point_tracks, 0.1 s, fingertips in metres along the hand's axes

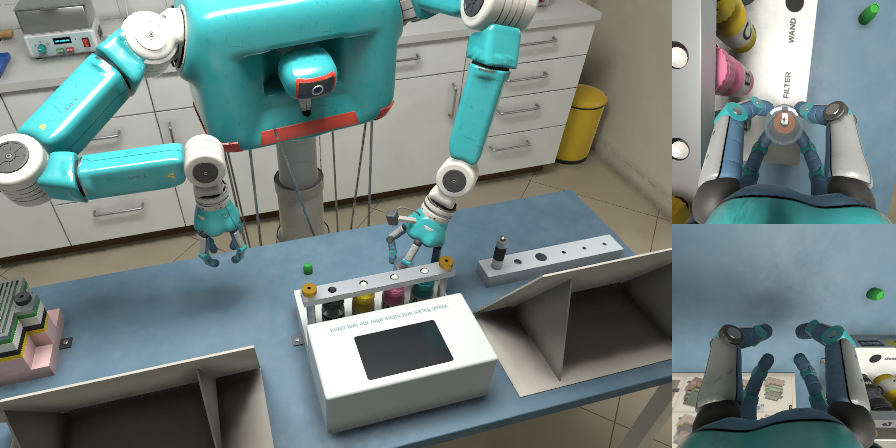R -217 56 1029, 2 76 65, 86 32 -40, 38, tips 0 -26 123, 26 0 123, 0 26 123, -26 0 123. L 136 82 1049, -38 79 48, -84 -51 16, 35, tips 0 24 122, 24 0 123, 0 -25 122, -25 0 122. Base. Camera 838, -2 -76 -65
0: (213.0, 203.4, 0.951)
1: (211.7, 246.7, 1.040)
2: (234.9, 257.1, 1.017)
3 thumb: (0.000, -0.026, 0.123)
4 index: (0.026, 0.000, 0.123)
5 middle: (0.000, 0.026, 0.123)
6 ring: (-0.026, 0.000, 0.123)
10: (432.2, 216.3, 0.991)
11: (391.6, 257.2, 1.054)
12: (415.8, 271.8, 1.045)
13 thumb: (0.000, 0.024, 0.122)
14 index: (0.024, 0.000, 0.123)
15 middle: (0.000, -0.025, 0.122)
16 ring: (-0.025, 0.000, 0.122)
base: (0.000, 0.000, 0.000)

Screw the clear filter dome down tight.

0: (212.8, 203.4, 0.951)
1: (211.4, 246.6, 1.041)
2: (234.9, 257.1, 1.017)
10: (430.7, 214.2, 0.995)
11: (390.7, 257.6, 1.050)
12: (416.1, 270.6, 1.045)
13 thumb: (0.000, 0.026, 0.123)
14 index: (0.026, 0.000, 0.123)
15 middle: (0.000, -0.026, 0.122)
16 ring: (-0.026, 0.000, 0.122)
